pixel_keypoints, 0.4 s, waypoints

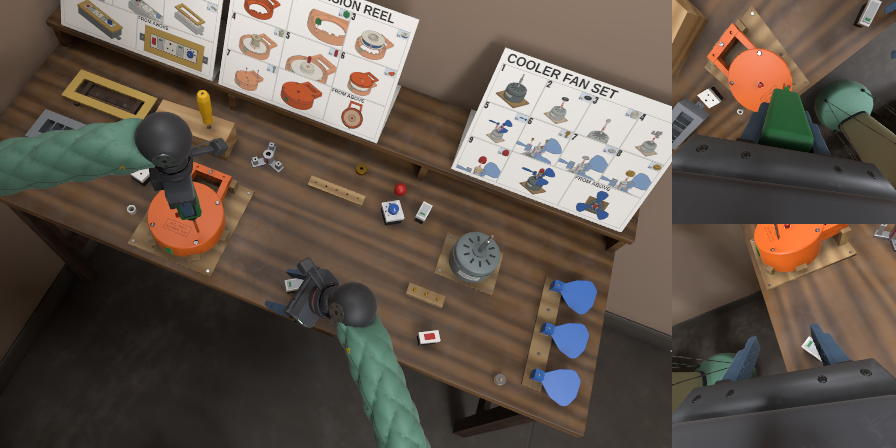R -112 136 1144, -68 -6 73, 50 -76 41, 72. L -292 -48 1067, -8 42 90, 26 89 -39, 42. Base. Camera 1201, 9 -42 -90

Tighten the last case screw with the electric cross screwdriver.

R484609500434623500457570500 L361365534371432532368400529 B500500500
